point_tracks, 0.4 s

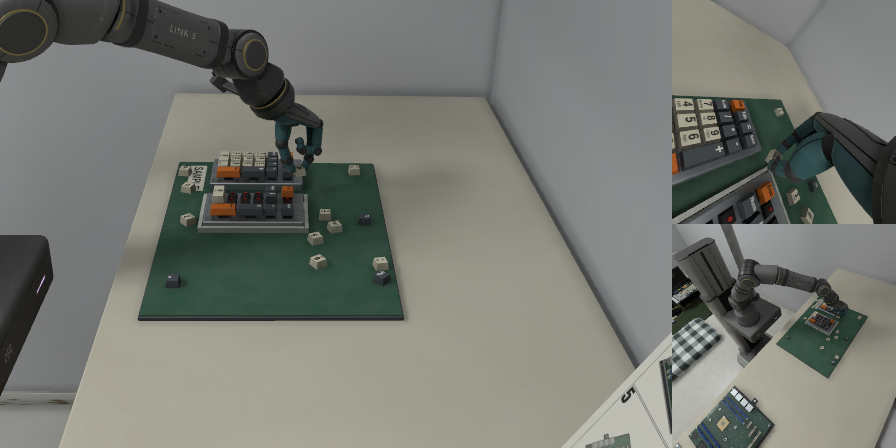R -56 -88 1293, -5 88 47, 84 -22 50, 3, tips 13 28 104, 13 51 105, 6 36 58. Base. Camera 607, 3 -88 -48
0: (299.7, 87.3, 1.236)
1: (290.9, 165.6, 1.287)
2: (304.2, 162.6, 1.298)
3: (0.013, 0.028, 0.104)
4: (0.013, 0.051, 0.105)
5: (0.006, 0.036, 0.058)
base: (0.000, 0.000, 0.000)

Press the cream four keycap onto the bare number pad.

0: (248.6, 92.8, 1.205)
1: (249.1, 173.9, 1.254)
2: (251.2, 168.1, 1.271)
3: (0.014, 0.039, 0.101)
4: (0.014, 0.040, 0.102)
5: (0.006, 0.036, 0.053)
